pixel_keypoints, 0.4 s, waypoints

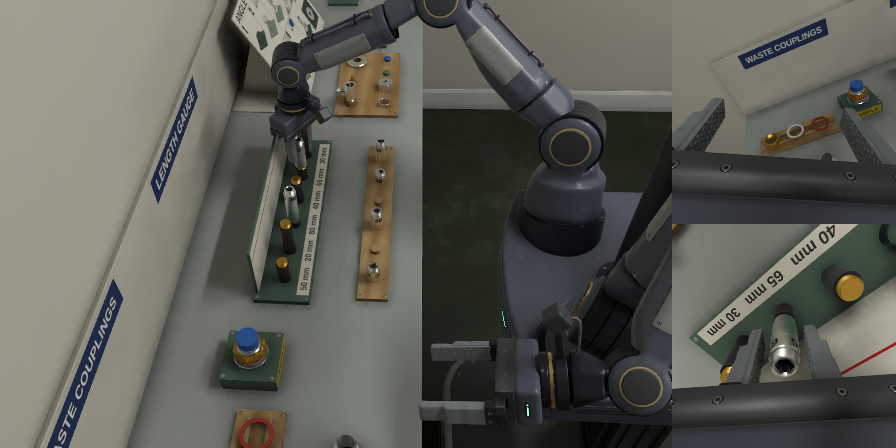R -79 -158 1439, 5 67 74, -63 60 -50, 37. L 121 188 800, -96 6 29, 25 -37 89, 110. Base. Camera 1047, -5 -67 -74

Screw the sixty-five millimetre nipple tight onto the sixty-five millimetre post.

R458325500461378503466403497 L701731500 B500500500
